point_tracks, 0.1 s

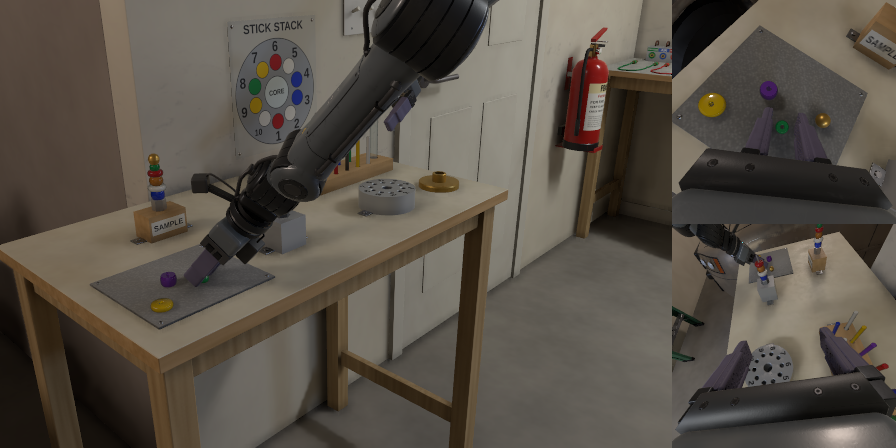R 74 -221 1346, -56 75 -34, -73 -25 64, 94. L -216 74 1024, -62 62 48, 32 -36 88, 32. Base. Camera 469, -1 -93 -37
0: (400.0, 79.6, 1.388)
1: (391.2, 122.1, 1.310)
2: (350.0, 114.4, 1.383)
10: (241.7, 222.8, 0.967)
11: (208.4, 262.7, 1.047)
12: (192.1, 276.3, 1.001)
base: (0.000, 0.000, 0.000)

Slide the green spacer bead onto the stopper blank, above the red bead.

0: (399.9, 79.5, 1.387)
1: (391.2, 122.0, 1.310)
2: (349.9, 114.3, 1.383)
10: (241.6, 222.7, 0.967)
11: (205.0, 265.5, 1.037)
12: (195.7, 273.3, 1.011)
